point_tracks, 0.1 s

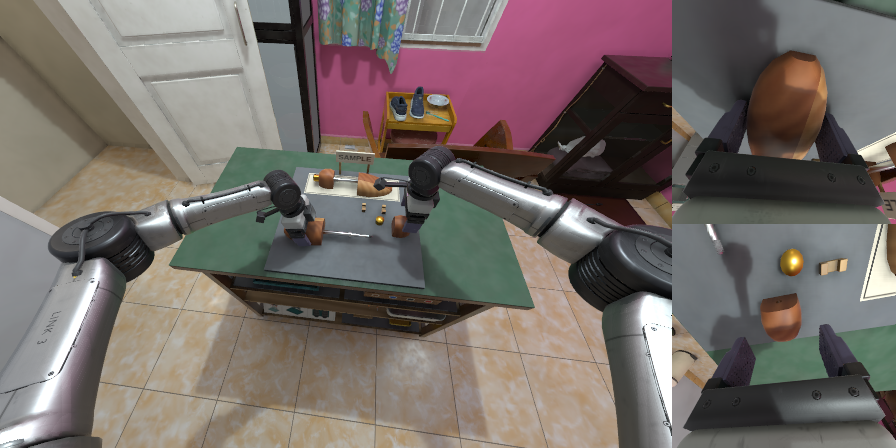R 206 -24 628, 0 56 83, 12 -82 56, 80. L -88 16 673, 25 57 78, 12 -82 56, 83. Camera 597, 0 -56 -83
0: (422.4, 184.3, 0.529)
1: (409.6, 229.3, 0.601)
2: (407.3, 200.8, 0.656)
10: (289.6, 202.6, 0.579)
11: (308.9, 214.5, 0.702)
12: (302.2, 243.1, 0.645)

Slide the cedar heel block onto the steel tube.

0: (416.4, 189.3, 0.543)
1: (404.6, 232.6, 0.615)
2: (402.8, 204.4, 0.670)
10: (289.6, 203.6, 0.582)
11: (307.4, 220.5, 0.694)
12: (303.3, 238.0, 0.659)
